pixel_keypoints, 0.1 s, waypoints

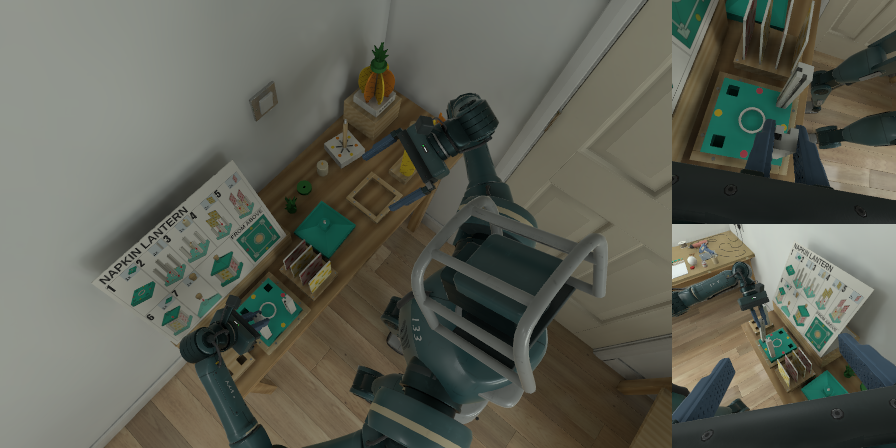R 93 -88 847, -79 49 37, -42 -87 24, 110. L -192 241 1067, 46 -7 89, 74 57 -34, 19. Base. Camera 1247, 1 -39 -92

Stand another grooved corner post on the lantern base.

R597384500 L393661507427644509423637503 B500500500
